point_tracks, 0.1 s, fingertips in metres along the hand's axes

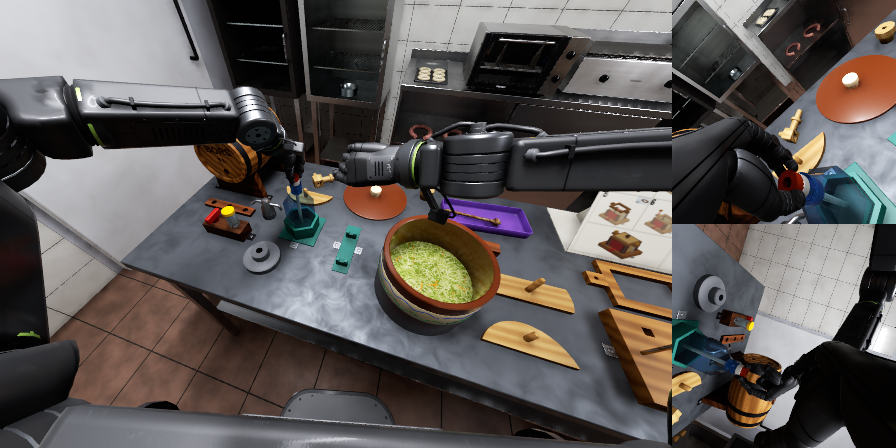R 34 -101 415, -18 -34 92, -98 16 -13, 36, tips 12 6 104, 13 73 105, 5 37 62, -8 34 56, -18 32 50. L -102 -121 562, -1 68 73, -29 70 -65, 17, tips 12 -22 104, 20 -50 105, 5 -52 106, -9 -36 47, -18 -36 43. Base. Head 3 49. Camera 547, 0 -66 -75
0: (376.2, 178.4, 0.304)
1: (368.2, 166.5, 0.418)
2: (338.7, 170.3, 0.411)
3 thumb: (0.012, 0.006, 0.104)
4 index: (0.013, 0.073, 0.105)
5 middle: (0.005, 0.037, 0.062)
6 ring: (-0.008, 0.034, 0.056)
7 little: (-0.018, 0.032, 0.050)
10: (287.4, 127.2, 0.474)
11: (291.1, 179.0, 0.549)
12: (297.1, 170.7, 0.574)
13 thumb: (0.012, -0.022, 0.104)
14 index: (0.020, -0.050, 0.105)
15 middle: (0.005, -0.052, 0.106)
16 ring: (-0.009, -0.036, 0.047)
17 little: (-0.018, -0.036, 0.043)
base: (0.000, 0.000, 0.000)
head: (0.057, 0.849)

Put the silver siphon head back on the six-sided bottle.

0: (376.2, 178.4, 0.304)
1: (368.3, 166.5, 0.418)
2: (338.7, 170.3, 0.411)
3 thumb: (0.012, 0.005, 0.104)
10: (287.4, 126.9, 0.474)
11: (291.0, 179.0, 0.549)
12: (297.2, 170.4, 0.574)
13 thumb: (0.012, -0.021, 0.104)
14 index: (0.020, -0.051, 0.105)
15 middle: (0.005, -0.054, 0.106)
17 little: (-0.018, -0.035, 0.043)
head: (0.056, 0.846)
